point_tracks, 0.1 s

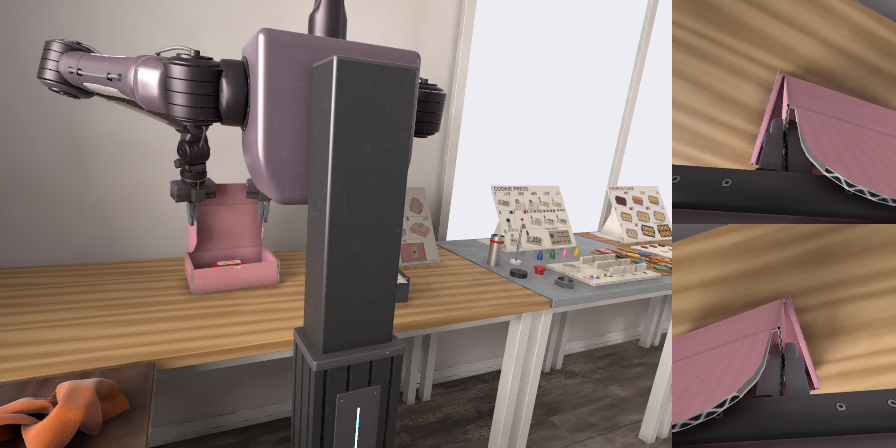R -226 -19 1202, -15 88 46, 97 5 22, 2. L -410 -10 1111, -17 88 44, 77 -16 62, 2. Base. Camera 1261, 6 -97 -23
0: (264.8, 181.2, 1.148)
1: (258.6, 216.8, 1.200)
2: (265.8, 217.2, 1.205)
10: (192.6, 180.7, 1.059)
11: (196.1, 219.0, 1.118)
12: (188.5, 220.2, 1.104)
base: (0.000, 0.000, 0.000)

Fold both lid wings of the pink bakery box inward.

0: (267.7, 187.6, 1.123)
1: (260.4, 220.8, 1.188)
2: (267.0, 221.3, 1.193)
10: (194.0, 188.8, 1.035)
11: (196.4, 224.5, 1.105)
12: (189.3, 225.8, 1.093)
